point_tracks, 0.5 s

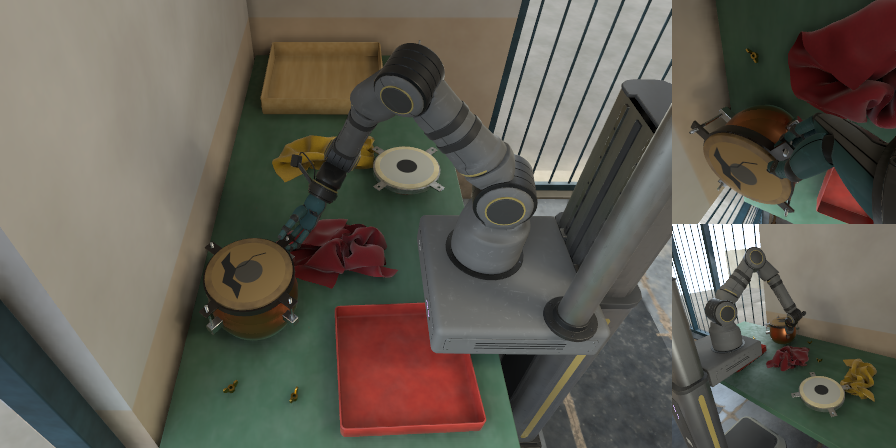R -110 31 1058, -64 61 -46, 6 64 77, 16, tips 13 27 105, 18 55 106, 3 55 106. Base. Camera 945, 0 -69 -73
0: (320.0, 204.0, 1.113)
1: (281.4, 232.6, 1.044)
2: (283.7, 243.1, 1.072)
3: (0.013, 0.027, 0.105)
4: (0.018, 0.055, 0.106)
5: (0.003, 0.055, 0.106)
base: (0.000, 0.000, 0.000)

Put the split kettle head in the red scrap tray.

0: (320.1, 210.1, 1.127)
1: (283.1, 232.2, 1.046)
2: (282.6, 241.0, 1.064)
3: (0.013, 0.035, 0.104)
4: (0.018, 0.054, 0.106)
5: (0.004, 0.054, 0.106)
